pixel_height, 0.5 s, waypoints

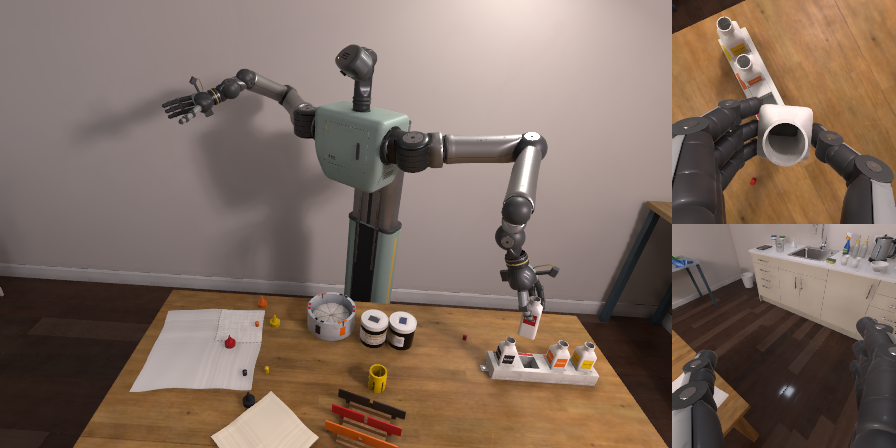R -571 398 1483, -75 34 -57, -61 -3 79, 126, tips 0 -75 145, 23 74 147, 0 74 147, -23 74 147. L 594 746 880, 40 88 -25, -55 1 -84, 40, tips 0 30 144, 23 -28 146, 0 -28 146, -23 -28 146. Base. Camera 1007, 2 49 87, 100 -5 0

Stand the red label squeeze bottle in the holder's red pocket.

R175114609 L539331172505450506485t500485496i500507499m500510498r500507499 B500500500
